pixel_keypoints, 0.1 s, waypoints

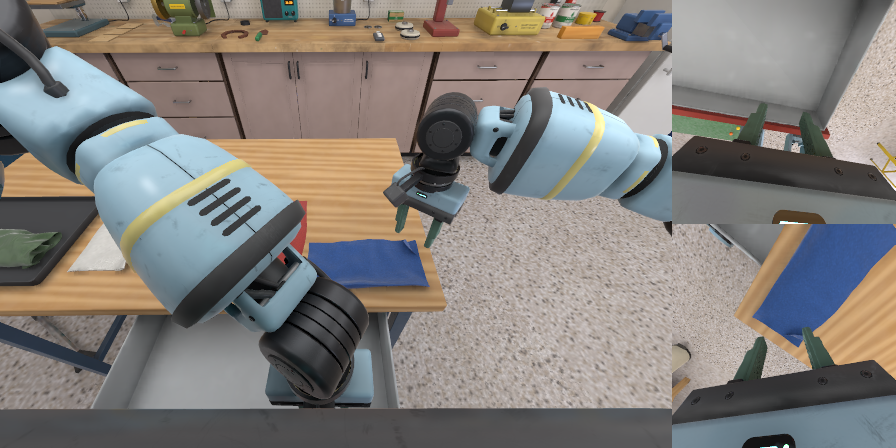R 150 17 494, 0 71 70, -78 -44 45, 50. L -17 244 359, 0 73 68, 100 1 -1, 46. Base. Head 0 49. Camera 1355, 0 -66 -75

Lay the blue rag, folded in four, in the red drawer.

R588428517590518514557497508 L491691527517737527467736527 B500500500
